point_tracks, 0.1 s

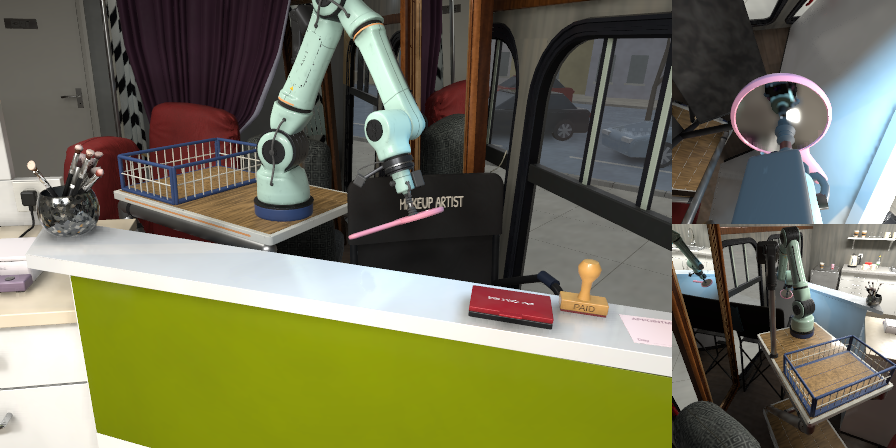R 170 -21 1135, 29 96 -3, 19 -9 -98, 0. Camera 1439, 2 -94 -33
0: (396.2, 161.3, 1.139)
1: (410.7, 213.9, 1.145)
2: (413.8, 212.9, 1.126)

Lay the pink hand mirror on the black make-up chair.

0: (408.1, 171.8, 1.171)
1: (423.4, 222.3, 1.181)
2: (426.9, 221.5, 1.162)
